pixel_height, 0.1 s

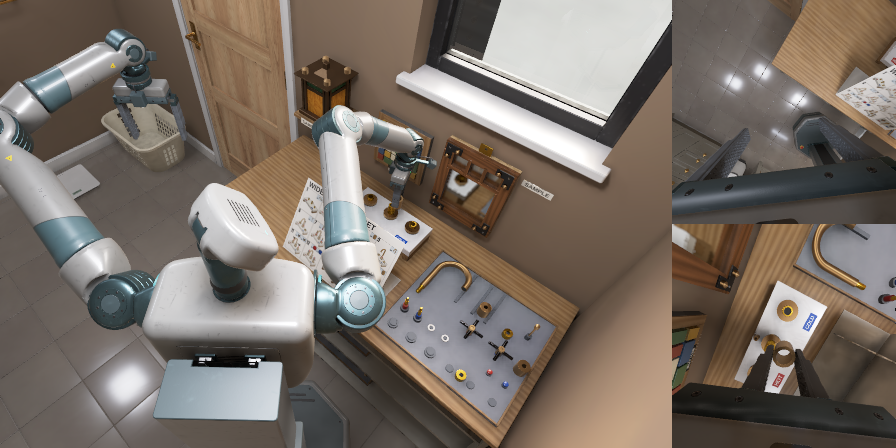R 243 1079 988, 0 100 0, -42 0 -91, 38. L -492 765 942, 0 100 0, 100 0 -2, 128. Base. Camera 1279, 2 78 63, 100 -2 0

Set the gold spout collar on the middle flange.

R394195188501441500462 L159133514 B500500500
